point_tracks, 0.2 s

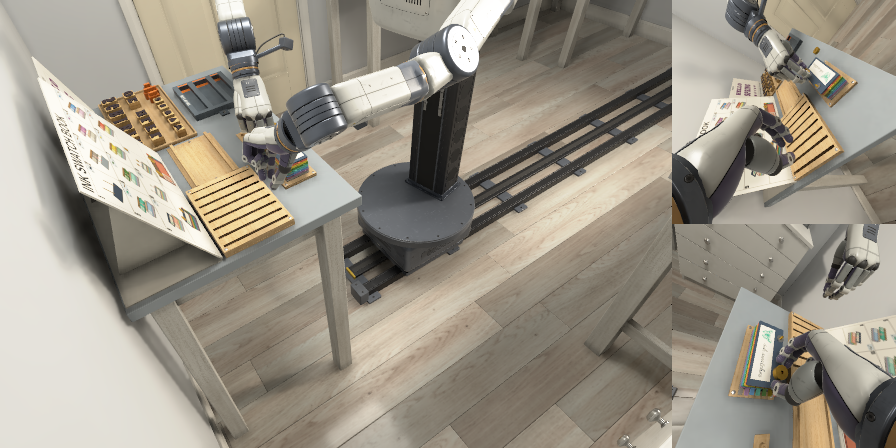R -159 -200 1027, 6 69 72, 26 69 -68, 28, tips 15 25 124, 24 68 125, 6 68 125, -10 40 66, -21 39 59. L -121 -85 823, -25 72 64, 54 66 -53, 13, tips 15 -33 125, 24 -60 125, 7 -61 126, -10 -40 66, -21 -39 60. Base. Camera 1467, -6 -69 -72
0: (256.5, 89.3, 0.940)
1: (264.6, 130.8, 1.043)
2: (267.9, 142.3, 1.011)
3: (0.015, 0.025, 0.124)
4: (0.024, 0.068, 0.125)
5: (0.006, 0.068, 0.125)
6: (-0.010, 0.040, 0.066)
7: (-0.021, 0.039, 0.059)
10: (281.0, 120.3, 0.746)
11: (273.9, 182.4, 0.814)
12: (265.6, 171.6, 0.832)
13: (0.015, -0.033, 0.125)
14: (0.024, -0.060, 0.125)
15: (0.007, -0.061, 0.126)
16: (-0.010, -0.040, 0.066)
17: (-0.021, -0.039, 0.060)
base: (0.000, 0.000, 0.000)

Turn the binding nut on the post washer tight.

0: (256.5, 89.2, 0.940)
1: (261.3, 131.8, 1.041)
2: (271.4, 141.2, 1.013)
5: (0.006, 0.067, 0.125)
7: (-0.022, 0.040, 0.059)
10: (281.1, 120.5, 0.746)
11: (274.0, 182.6, 0.814)
12: (265.6, 171.7, 0.832)
13: (0.015, -0.032, 0.125)
